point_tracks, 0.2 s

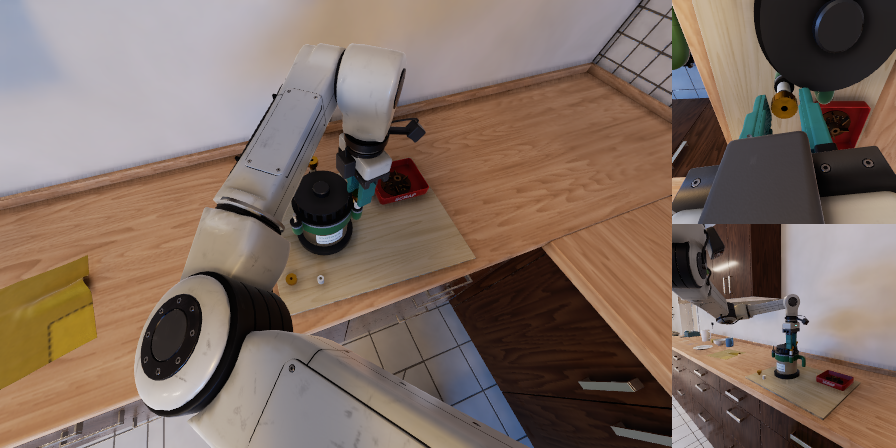R 47 -64 511, 0 52 86, -46 -76 46, 32. Base. Head -14 59. Camera 601, 0 -52 -86
0: (363.9, 145.7, 0.408)
1: (364.7, 200.7, 0.499)
2: (351.8, 183.0, 0.523)
base: (0.000, 0.000, 0.000)
head: (-0.250, 1.026)

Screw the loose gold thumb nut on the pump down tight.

0: (364.2, 145.8, 0.408)
1: (360.8, 195.1, 0.506)
2: (355.9, 188.3, 0.515)
head: (-0.248, 1.025)
